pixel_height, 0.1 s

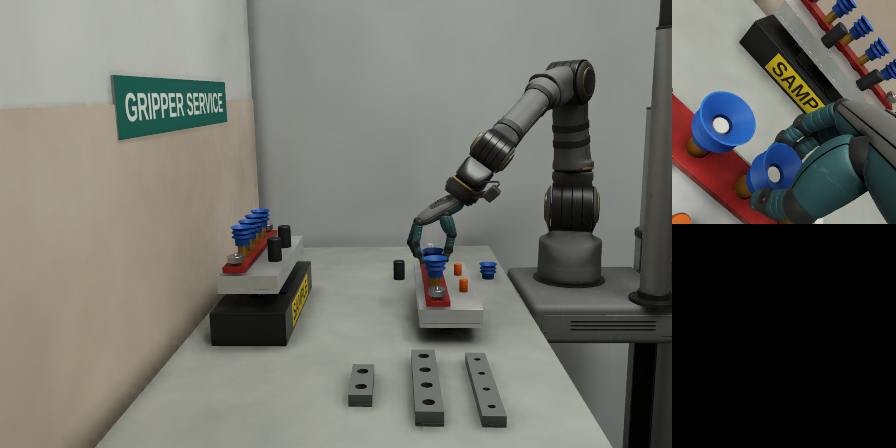R 168 294 1145, 0 100 0, -100 0 9, 27, tips 13 18 104, 21 58 105, 5 57 105. Base. Camera 413, -1 20 98, 100 3 0

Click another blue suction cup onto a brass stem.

R432260109500500500485t503534487i496482494m500484494 B500500500
